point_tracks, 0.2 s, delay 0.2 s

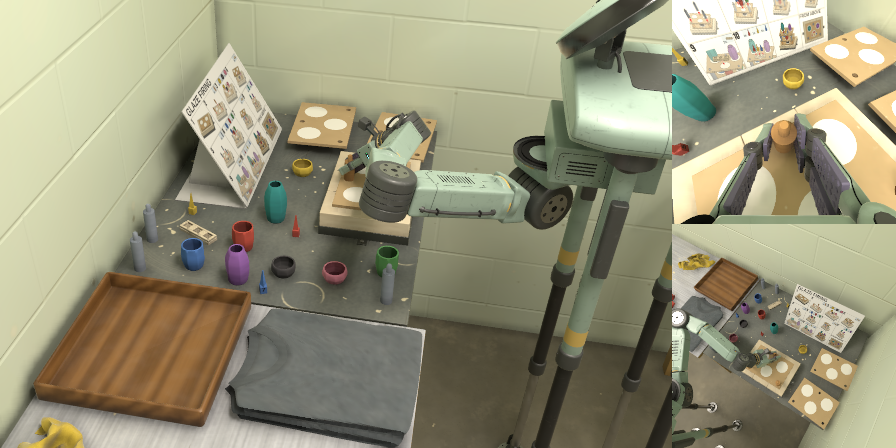R 35 -146 1982, -56 28 78, 64 -44 63, 25. Base. Camera 1158, 3 -81 -59
0: (377.5, 148.7, 1.888)
1: (343.2, 169.0, 1.967)
2: (354.6, 162.0, 1.996)
base: (0.000, 0.000, 0.000)

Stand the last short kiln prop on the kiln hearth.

0: (377.4, 149.2, 1.889)
1: (338.0, 172.8, 1.956)
2: (359.4, 159.5, 2.009)
